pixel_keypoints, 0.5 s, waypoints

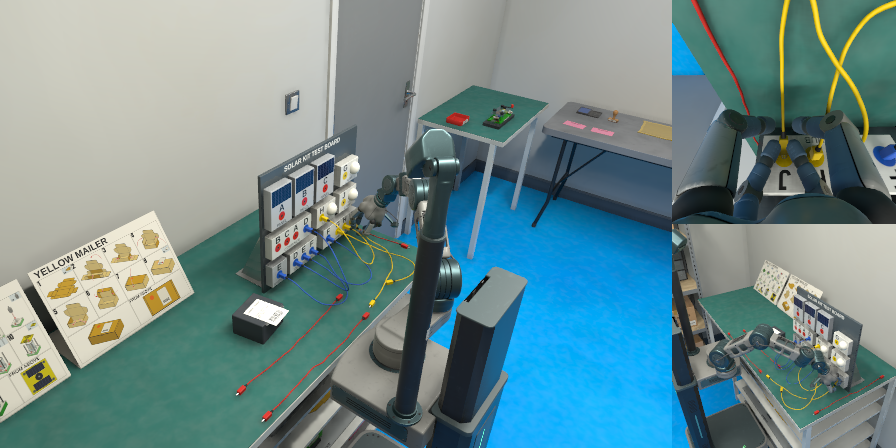R 88 7 2150, -45 55 70, -89 -22 -40, 27, tips 0 -29 157, 28 0 158, 0 18 159, -19 0 159. Base. Camera 1214, 4 -84 -53

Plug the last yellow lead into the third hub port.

R539476500524501499517498502t500499500i500500500m500496497r506500496 B500500500
